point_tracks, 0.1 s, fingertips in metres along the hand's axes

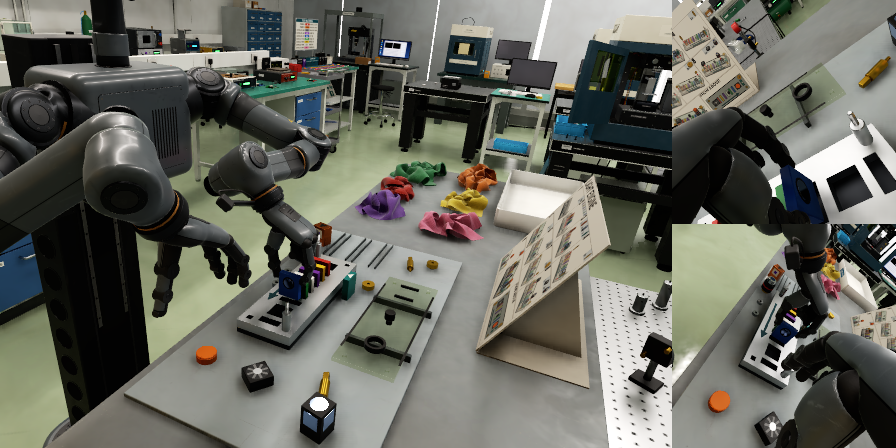R -197 91 653, -8 92 39, 53 -29 79, 96, tips 17 -13 122, 29 106 123, 6 107 125, -18 107 121. L -83 95 886, -7 91 41, -96 -18 23, 24, tips 17 -17 123, 26 -71 124, 6 -45 64, -14 -43 57. Base. Camera 545, 7 -91 -40
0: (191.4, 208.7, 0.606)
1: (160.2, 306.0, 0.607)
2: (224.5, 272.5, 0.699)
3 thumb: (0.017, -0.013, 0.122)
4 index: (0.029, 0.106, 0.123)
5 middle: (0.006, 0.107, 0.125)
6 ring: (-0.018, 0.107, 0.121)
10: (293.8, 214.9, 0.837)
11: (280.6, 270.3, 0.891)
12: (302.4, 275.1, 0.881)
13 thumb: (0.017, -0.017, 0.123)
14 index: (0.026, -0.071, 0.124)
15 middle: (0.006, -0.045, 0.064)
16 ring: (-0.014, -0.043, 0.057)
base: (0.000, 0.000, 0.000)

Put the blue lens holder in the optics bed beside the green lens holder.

0: (191.4, 208.5, 0.606)
1: (160.2, 305.7, 0.608)
2: (224.4, 272.2, 0.700)
4 index: (0.029, 0.106, 0.124)
10: (294.1, 217.2, 0.840)
11: (284.5, 273.2, 0.892)
12: (298.9, 276.4, 0.885)
13 thumb: (0.020, -0.036, 0.119)
14 index: (0.025, -0.053, 0.120)
